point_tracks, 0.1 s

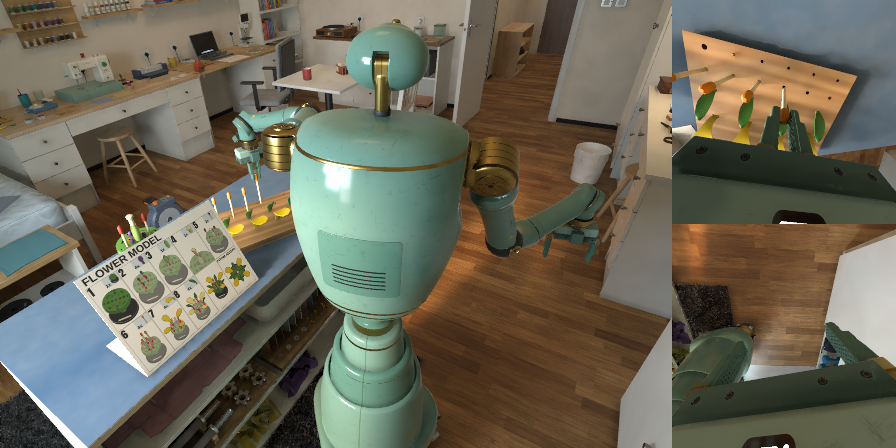R 730 99 1253, 7 82 57, 95 12 -28, 110. L -310 -187 1531, 6 82 57, 84 -35 41, 13. Base. Camera 876, -5 -82 -57
0: (576.1, 223.1, 1.185)
1: (542.9, 251.3, 1.272)
2: (588.7, 257.1, 1.235)
10: (249.3, 145.9, 1.463)
11: (258.8, 173.5, 1.538)
12: (251.0, 176.0, 1.525)
base: (0.000, 0.000, 0.000)

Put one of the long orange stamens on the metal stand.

10: (245.3, 130.0, 1.426)
11: (253.8, 159.7, 1.498)
12: (248.8, 161.1, 1.490)
